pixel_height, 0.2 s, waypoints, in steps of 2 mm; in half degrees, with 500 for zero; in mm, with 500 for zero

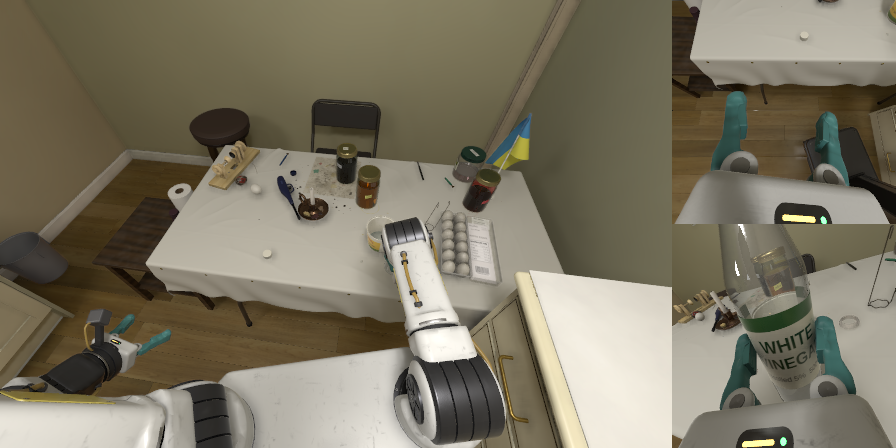R 206 770 503, -13 2 99, 99 6 13, 60. L -402 598 205, 13 62 78, 93 19 -30, 72. Camera 1629, 0 77 64, 100 0 0

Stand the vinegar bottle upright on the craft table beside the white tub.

R397256423508501496498 L146328515500500500500
